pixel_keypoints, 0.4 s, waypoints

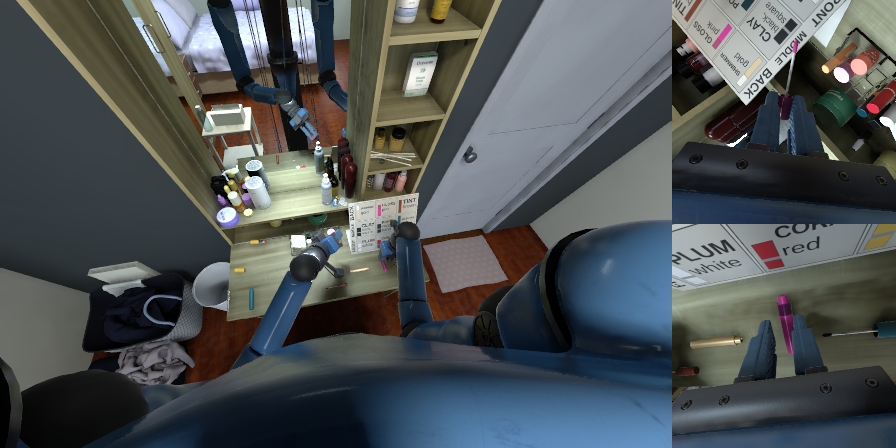R 197 136 918, -14 48 87, 97 -9 21, 22. L 1 40 792, 38 -35 85, -74 43 51, 15. Base. Camera 893, 0 -53 -85

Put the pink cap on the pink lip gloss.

R556536527541553524551551524 L484539500497517495501513505 B500500500
